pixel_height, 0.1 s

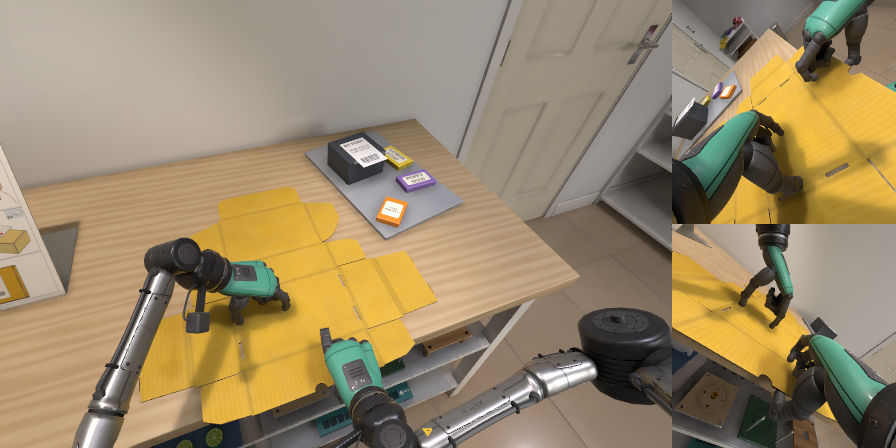R 13 612 247, -14 91 39, -31 -42 85, 29, tips 16 17 107, 16 77 107, 6 44 74, -10 40 66, -21 39 59. L -120 597 339, 0 100 1, -94 0 -35, 49, tips 15 -3 124, 15 -90 126, 6 -44 74, -10 -41 66, -21 -39 59. Base. Camera 614, 2 72 70, 100 -3 0

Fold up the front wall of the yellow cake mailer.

R331362010500500500499t500500500i500501500m500500500r500500500l500500500 L263316002497500504503t500500500i500493499m500501500r500500500l501500500 B500500500
